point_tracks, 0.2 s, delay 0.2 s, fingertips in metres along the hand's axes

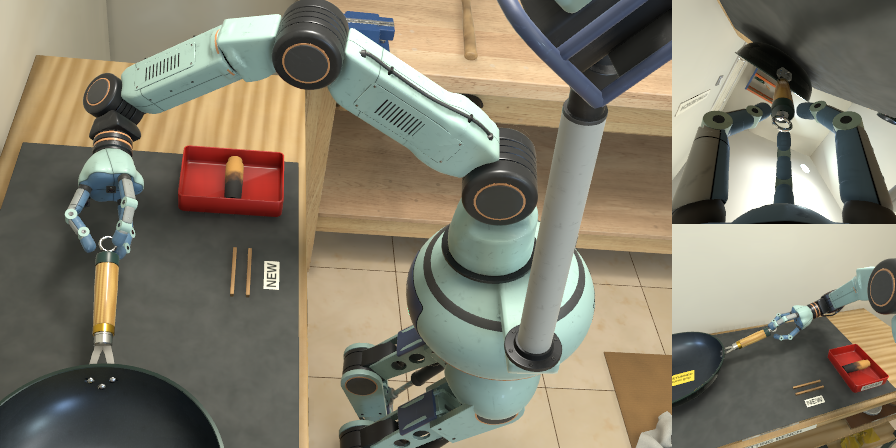R -332 28 1267, 8 88 -46, 97 4 24, 35, tips 0 -26 147, 22 13 146, -22 13 147. Base. Camera 1102, 13 -69 -72
0: (110.8, 172.1, 1.322)
1: (88.3, 241.8, 1.260)
2: (127.1, 243.0, 1.273)
3 thumb: (0.000, -0.026, 0.147)
4 index: (0.022, 0.013, 0.146)
5 middle: (-0.022, 0.013, 0.147)
base: (0.000, 0.000, 0.000)

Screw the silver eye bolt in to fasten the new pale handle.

0: (111.3, 171.4, 1.321)
1: (96.1, 234.6, 1.243)
2: (120.3, 248.6, 1.288)
3 thumb: (0.000, -0.025, 0.146)
5 middle: (-0.023, 0.013, 0.147)
